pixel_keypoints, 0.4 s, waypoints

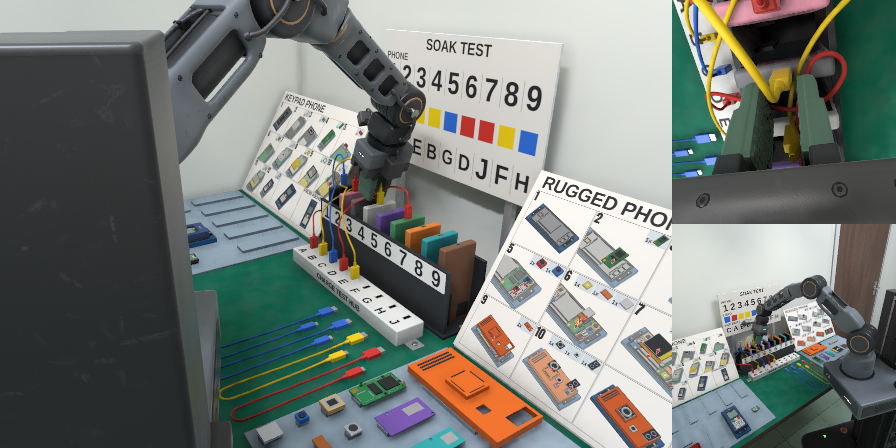R 70 -67 1013, -18 75 64, 85 -20 48, 20. Base. Camera 1307, 0 -92 -39

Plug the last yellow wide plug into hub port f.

R553265429525361431548355438 B500500500
